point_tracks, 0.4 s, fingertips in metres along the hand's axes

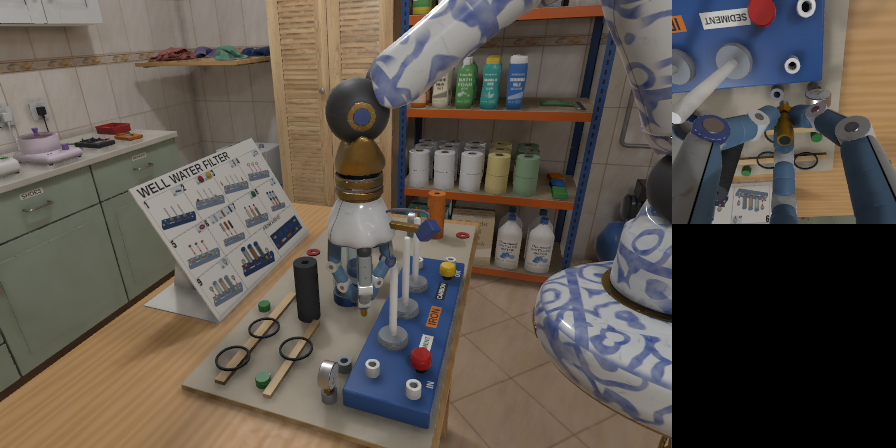R 36 98 592, 5 91 41, -84 26 -48, 7, tips 0 -12 146, 11 6 146, -8 5 146. Base. Camera 1308, -4 -91 -41
0: (359.0, 214.7, 0.542)
1: (368.7, 290.0, 0.599)
2: (353.0, 296.7, 0.585)
3 thumb: (0.000, -0.012, 0.146)
4 index: (0.011, 0.006, 0.146)
5 middle: (-0.008, 0.005, 0.146)
base: (0.000, 0.000, 0.000)

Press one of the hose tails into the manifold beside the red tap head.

0: (405.0, 265.3, 0.518)
1: (411.0, 339.2, 0.573)
2: (394.6, 346.5, 0.562)
3 thumb: (0.000, 0.005, 0.137)
4 index: (-0.012, -0.008, 0.129)
5 middle: (0.013, -0.007, 0.131)
